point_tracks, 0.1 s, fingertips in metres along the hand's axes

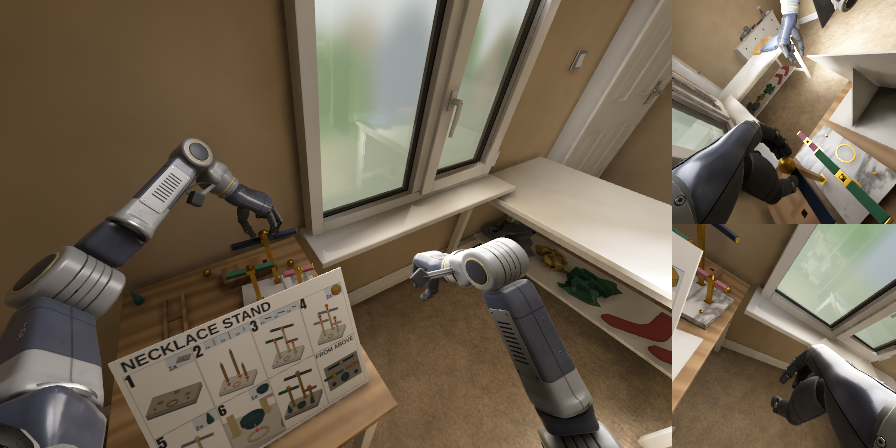R 200 154 607, 0 77 63, -23 -62 75, 11, tips 15 29 124, 15 65 125, 6 43 74, -10 40 66, -22 39 60. L -195 24 676, -1 77 63, -99 6 -8, 30, tips 15 -24 124, 24 -68 125, 6 -70 125, -10 -41 61, -22 -40 55. Base. Head 4 39. Camera 1434, 0 -77 -64
0: (432.0, 252.4, 0.531)
1: (422.9, 293.5, 0.595)
2: (416.7, 283.0, 0.618)
3 thumb: (0.015, 0.029, 0.124)
4 index: (0.015, 0.065, 0.125)
5 middle: (0.006, 0.043, 0.074)
6 ring: (-0.010, 0.040, 0.066)
7 little: (-0.022, 0.039, 0.060)
10: (251.7, 193.3, 0.600)
11: (251.0, 232.6, 0.674)
12: (270.5, 231.4, 0.678)
13 thumb: (0.015, -0.024, 0.124)
14 index: (0.024, -0.068, 0.125)
15 middle: (0.006, -0.070, 0.125)
16 ring: (-0.010, -0.041, 0.061)
17 little: (-0.022, -0.040, 0.055)
base: (0.000, 0.000, 0.000)
head: (0.075, 0.685)

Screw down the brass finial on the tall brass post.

0: (432.0, 252.4, 0.531)
1: (423.0, 293.5, 0.595)
2: (416.8, 283.0, 0.618)
4 index: (0.016, 0.065, 0.125)
7 little: (-0.021, 0.039, 0.059)
10: (251.8, 193.3, 0.600)
11: (251.2, 232.6, 0.674)
12: (270.6, 231.4, 0.678)
15 middle: (0.006, -0.069, 0.126)
16 ring: (-0.010, -0.041, 0.063)
17 little: (-0.022, -0.039, 0.058)
